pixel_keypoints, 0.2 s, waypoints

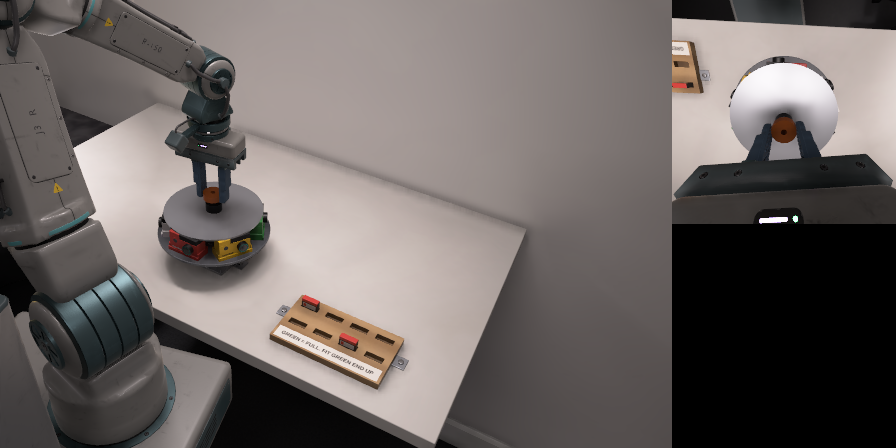R -219 -57 1053, -8 79 61, -94 -27 22, 33. Camera 759, 8 -79 -61

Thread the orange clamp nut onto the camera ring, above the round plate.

R374361499393457498361443501
